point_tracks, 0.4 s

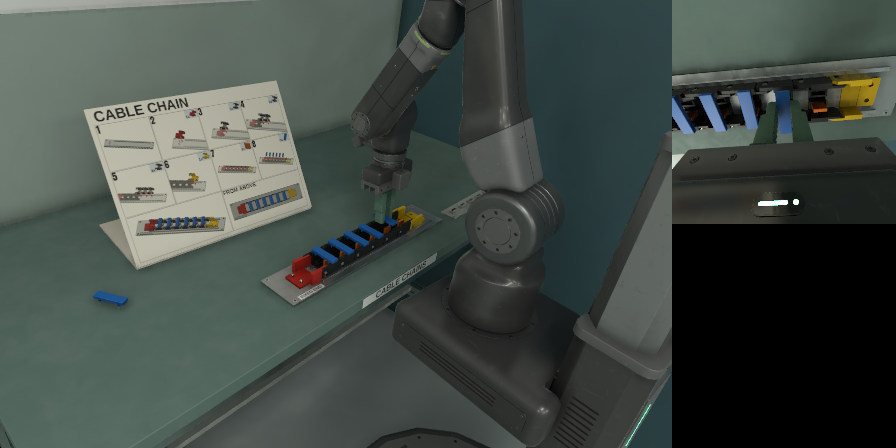R 102 -19 1090, -4 87 49, 69 -33 64, 15. Base. Camera 593, 8 -85 -52
0: (387.4, 162.4, 1.031)
1: (377.4, 217.0, 1.078)
2: (387.6, 211.8, 1.101)
base: (0.000, 0.000, 0.000)

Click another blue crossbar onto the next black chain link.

0: (387.5, 163.5, 1.033)
1: (379.7, 216.8, 1.085)
2: (385.6, 213.8, 1.098)
